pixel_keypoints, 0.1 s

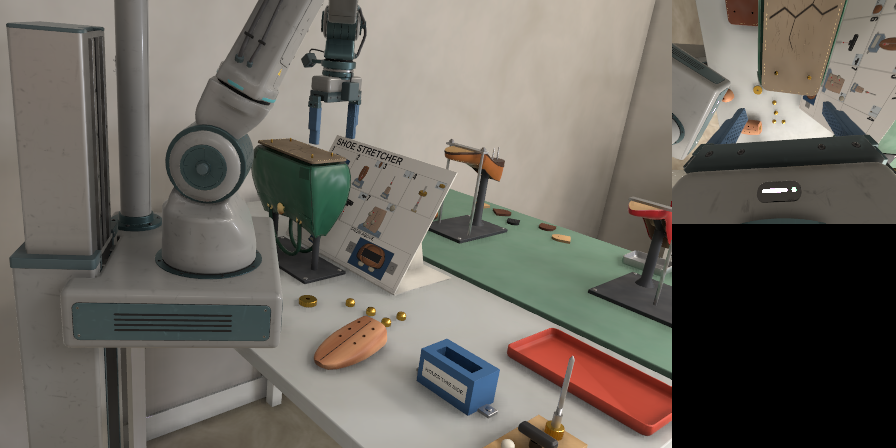R -6 -185 1239, -8 94 32, 63 -21 75, 110. Base. Camera 555, 9 -94 -32

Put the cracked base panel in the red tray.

R485267535455354541505349528 B500500500
